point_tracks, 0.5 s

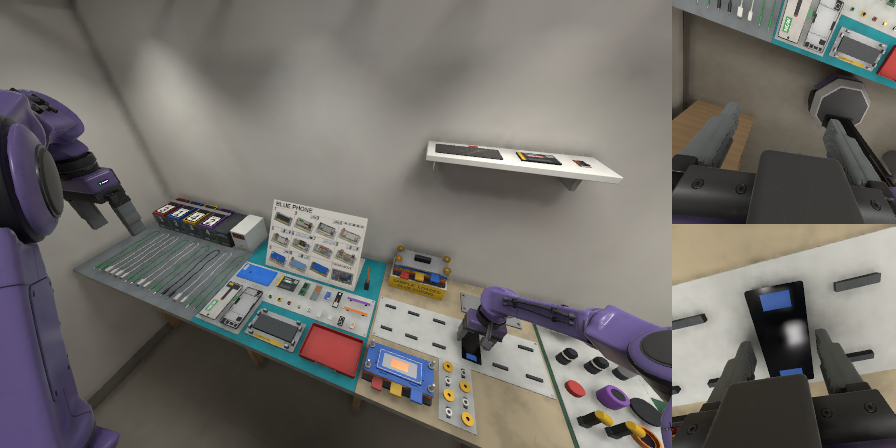R 442 375 725, 0 80 60, 92 23 -31, 67. L -479 2 490, 0 80 60, 98 13 -17, 94. Base. Camera 765, 0 -80 -60
0: (486.7, 319.0, 0.653)
1: (457.0, 333.8, 0.739)
2: (486.7, 344.3, 0.712)
10: (77.7, 172.6, 0.417)
11: (137.4, 227.2, 0.480)
12: (94.9, 220.6, 0.499)
base: (0.000, 0.000, 0.000)

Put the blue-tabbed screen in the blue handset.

0: (485.1, 320.8, 0.660)
1: (455.9, 335.3, 0.746)
2: (485.2, 345.8, 0.719)
10: (77.6, 172.8, 0.417)
11: (137.4, 227.3, 0.480)
12: (94.9, 220.7, 0.499)
